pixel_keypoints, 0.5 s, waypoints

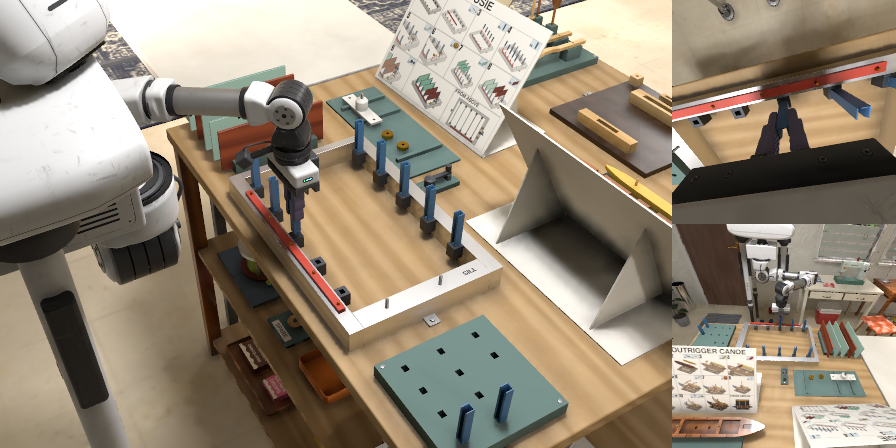R -75 -25 1392, 0 76 65, -50 -56 66, 13. Base. Camera 992, 0 -76 -65

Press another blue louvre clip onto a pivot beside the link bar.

R456407506461491509456482503 B500500500
